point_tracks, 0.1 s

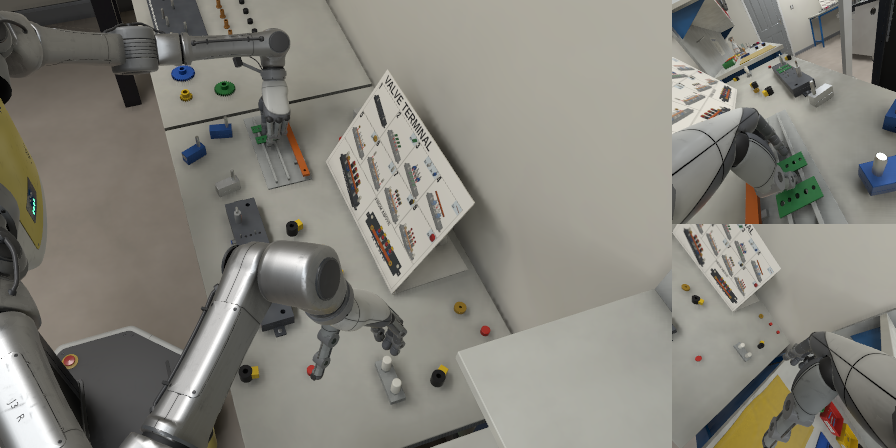R 21 188 923, -10 81 58, 83 -26 50, 104, tips 9 -10 133, 25 112 135, 6 113 135, -11 113 131. L -181 -230 1656, -20 66 72, -33 -74 59, 15, tips 15 -29 134, 16 -73 136, 7 -47 80, -11 -44 71. Base. Camera 1221, 2 -60 -80
0: (359.4, 290.4, 0.853)
1: (313.4, 367.2, 0.892)
2: (382.6, 336.7, 0.954)
3: (0.009, -0.010, 0.133)
4: (0.025, 0.112, 0.135)
5: (0.006, 0.113, 0.135)
6: (-0.011, 0.113, 0.131)
10: (271.9, 98.3, 1.569)
11: (264.1, 130.8, 1.666)
12: (267.6, 139.6, 1.645)
13: (0.015, -0.029, 0.134)
14: (0.016, -0.073, 0.136)
15: (0.007, -0.047, 0.080)
16: (-0.011, -0.044, 0.071)
base: (0.000, 0.000, 0.000)

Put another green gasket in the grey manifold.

0: (359.3, 290.4, 0.853)
1: (313.3, 367.3, 0.892)
2: (382.5, 336.8, 0.954)
5: (0.007, 0.113, 0.135)
10: (272.2, 100.0, 1.574)
11: (264.4, 132.3, 1.671)
12: (267.9, 141.1, 1.650)
15: (0.007, -0.047, 0.079)
16: (-0.011, -0.044, 0.070)
